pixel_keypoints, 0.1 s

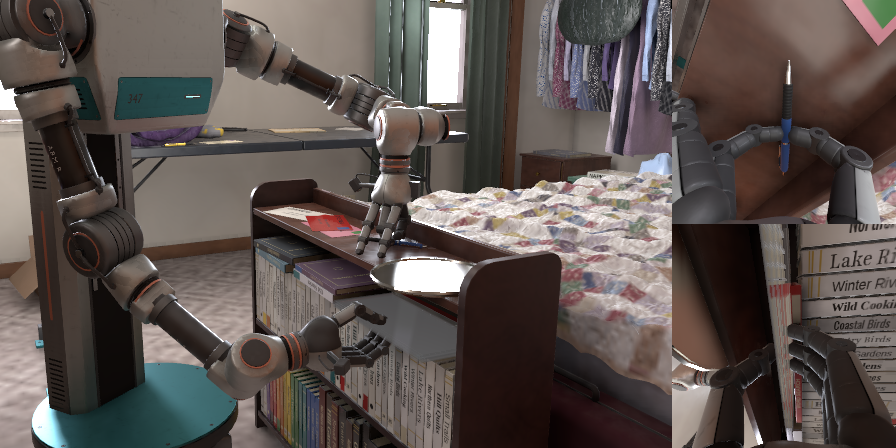R 73 181 1157, 89 -16 44, 6 97 24, 8, tips 0 -15 144, 23 12 146, 0 12 146, -23 12 146. L 114 41 1348, -1 98 21, 51 -18 84, 4, tips 0 14 129, 23 -97 134, 0 -8 130, -23 -97 134. Base. Camera 630, 0 -98 -21

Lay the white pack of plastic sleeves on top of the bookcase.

R479679500541646501541662499t500514494i500492498m500492498r500493497 L557442500557528498554531502t500497498i500505504m500505497r500506505 B500500500
